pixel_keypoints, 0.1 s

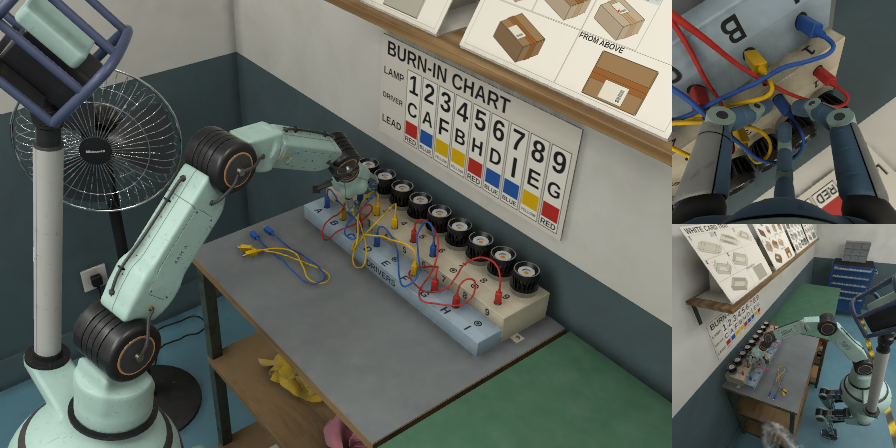R 54 -76 1949, 20 30 93, 21 -94 26, 25, tips 0 -23 148, 16 10 147, -17 11 147. Base. Camera 1161, 0 -82 -57

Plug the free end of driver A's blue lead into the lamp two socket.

R510414494514458493519438493t500502500i500499500m500499500 B500500500
